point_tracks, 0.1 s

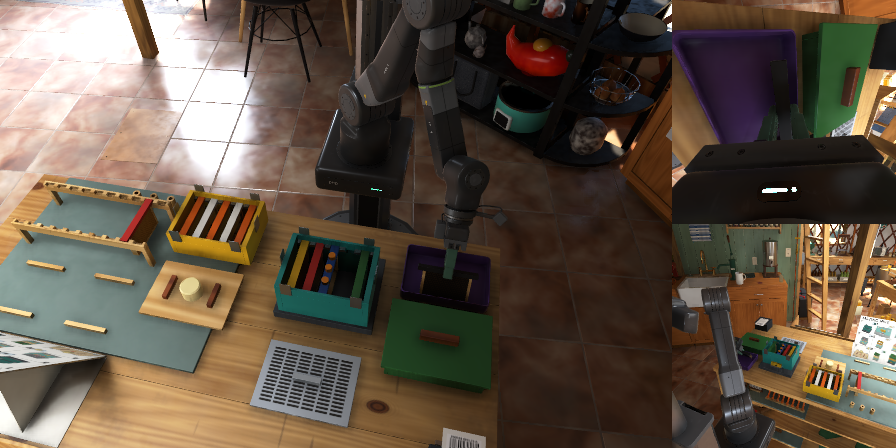R 255 107 1129, -11 94 31, -19 28 -94, 17. Base. Camera 1893, -1 -64 -77
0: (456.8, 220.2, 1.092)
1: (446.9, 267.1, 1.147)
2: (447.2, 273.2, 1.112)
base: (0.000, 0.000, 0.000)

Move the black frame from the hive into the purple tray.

0: (456.5, 220.5, 1.093)
1: (446.5, 265.2, 1.160)
2: (447.0, 275.8, 1.100)
